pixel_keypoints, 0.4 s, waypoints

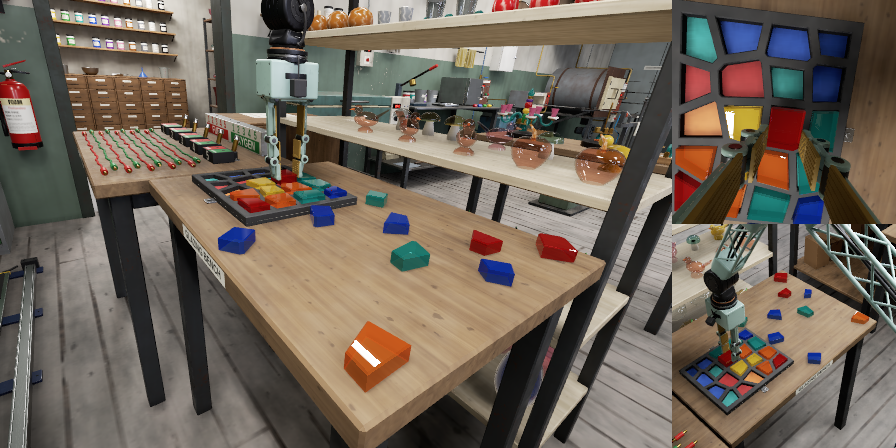R -121 -139 869, -6 92 38, 81 -18 56, 46. Camera 1073, 6 -92 -38

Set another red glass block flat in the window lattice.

R451349505440425508461421502
